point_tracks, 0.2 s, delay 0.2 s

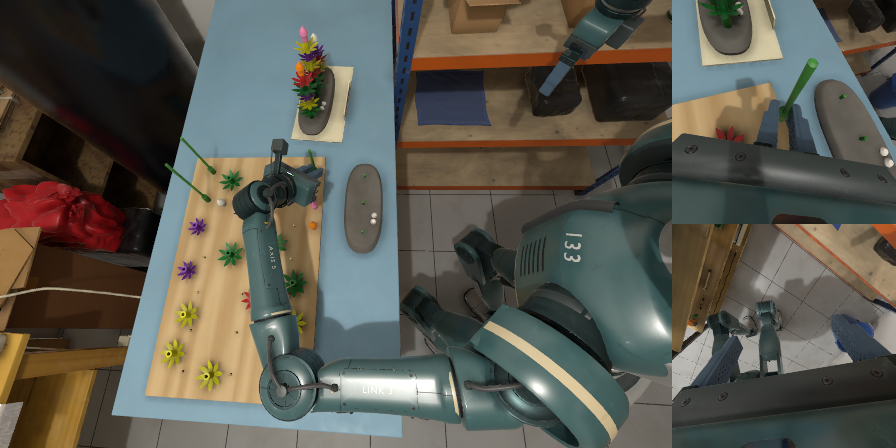R 443 -296 576, 8 33 94, 73 -66 17, 110. L -50 -124 702, 46 -41 79, 85 47 -25, 13. Base. Camera 681, -9 -33 -94
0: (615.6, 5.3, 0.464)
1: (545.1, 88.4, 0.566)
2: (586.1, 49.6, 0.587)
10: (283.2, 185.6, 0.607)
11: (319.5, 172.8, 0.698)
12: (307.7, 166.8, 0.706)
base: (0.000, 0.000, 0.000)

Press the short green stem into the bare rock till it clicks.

10: (302.1, 179.6, 0.613)
11: (339.4, 171.3, 0.699)
12: (333.2, 166.4, 0.705)
